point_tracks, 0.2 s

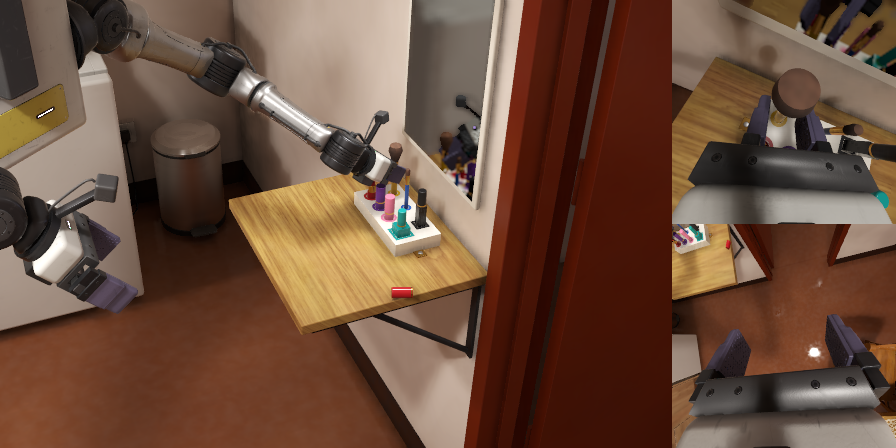R -275 57 1109, 61 44 66, 37 58 -73, 94. L 125 -119 2013, 64 18 75, 62 46 -64, 33. Base. Camera 2016, 1 -81 -58
0: (28.8, 227.4, 1.030)
1: (101.8, 242.2, 1.150)
2: (119.8, 299.3, 1.068)
10: (357.4, 157.2, 1.923)
11: (398.8, 174.7, 1.996)
12: (383.2, 164.5, 2.030)
base: (0.000, 0.000, 0.000)

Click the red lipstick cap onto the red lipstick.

0: (28.8, 227.3, 1.030)
1: (101.8, 242.2, 1.150)
2: (119.9, 299.3, 1.068)
10: (357.5, 157.0, 1.923)
11: (398.9, 174.6, 1.996)
12: (383.3, 164.4, 2.030)
